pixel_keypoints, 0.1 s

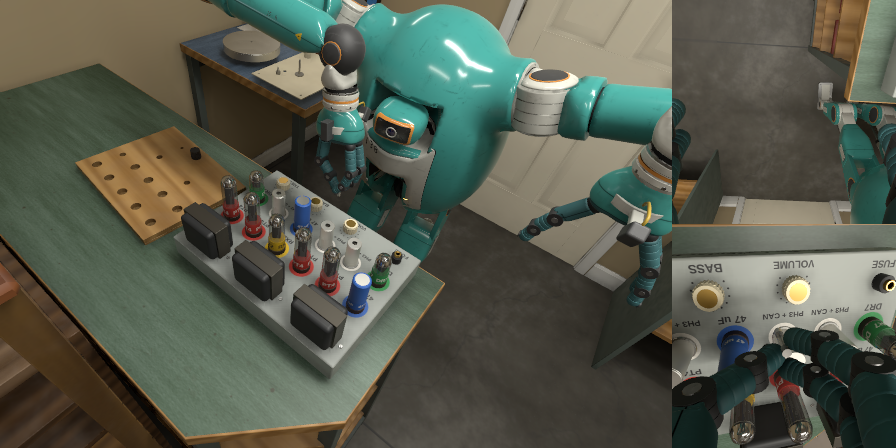R 5 -76 725, -2 82 58, 81 35 -47, 0, tips 0 -8 145, 12 8 147, -12 3 146. L 333 50 521, -11 68 73, -79 -50 35, 126, tips 0 75 145, 12 -74 147, -12 -74 147. Base. Camera 650, 11 -68 -73

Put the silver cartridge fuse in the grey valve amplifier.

R530361467521451471530456470t500504499i500495498m500499500 L802457500691512500799598500 B500500500
